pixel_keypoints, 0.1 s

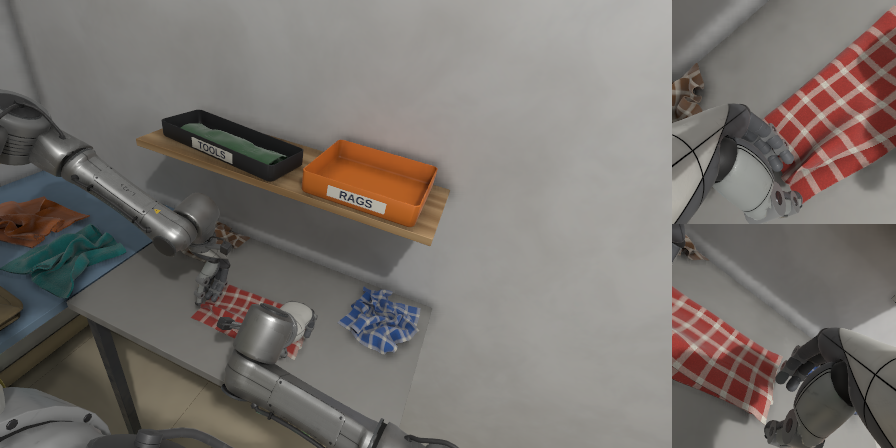R -101 253 820, -8 74 67, 40 -59 70, 43, tips 14 21 134, 25 81 136, 7 81 135, -12 81 131. L -315 178 916, -31 95 10, -26 2 -97, 32, tips 15 -26 134, 24 -75 135, 7 -75 135, -11 -75 131. Base. Camera 752, 13 -81 -57

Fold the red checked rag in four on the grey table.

R452623500t500500500i500500499m500500501r500500500 L379532480360607486376597494t500501500i500499499m500500500r500500499 B500500500
